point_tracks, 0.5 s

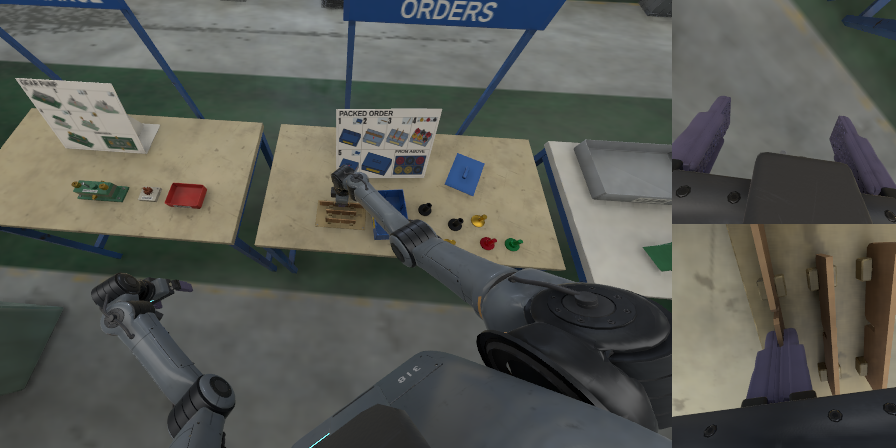R 26 -90 988, 0 36 93, -8 93 -36, 3. L -547 242 753, 0 36 93, 86 -47 18, 94. Base. Camera 925, 0 -36 -93
0: (341.7, 188.9, 0.876)
1: (341.2, 200.2, 0.992)
2: (340.8, 204.9, 0.984)
10: (144.2, 292.2, 0.642)
11: (189.1, 286.0, 0.764)
12: (155.4, 304.1, 0.743)
base: (0.000, 0.000, 0.000)

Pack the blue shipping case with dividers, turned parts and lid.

0: (345.9, 180.8, 0.816)
1: (345.1, 194.3, 0.932)
2: (344.2, 198.5, 0.924)
